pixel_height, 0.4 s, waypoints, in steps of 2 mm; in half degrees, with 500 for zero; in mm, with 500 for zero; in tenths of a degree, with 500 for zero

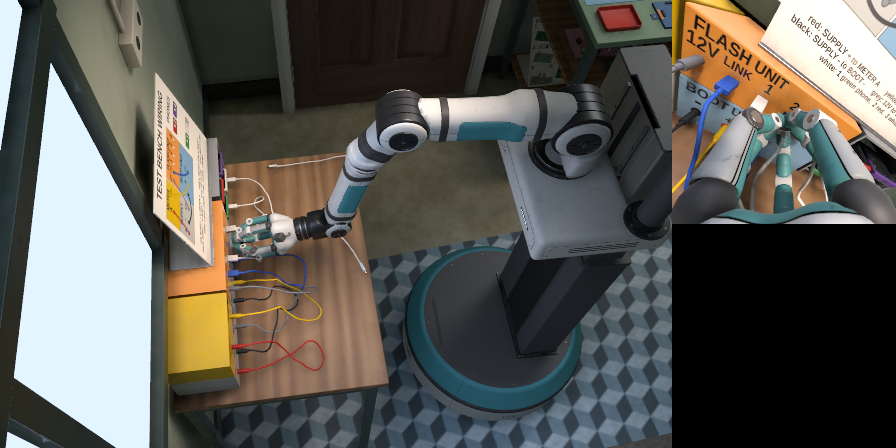R -252 1454 778, -97 15 -17, -12 32 94, 7, tips 0 -10 145, 9 -3 145, 8 12 146, -7 9 146, -11 -6 146. Base. Camera 2360, 0 87 50, 100 0 0

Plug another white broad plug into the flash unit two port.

R234242454504500502493t500510494i485505490m489484489r512485488l517508489 B500500500
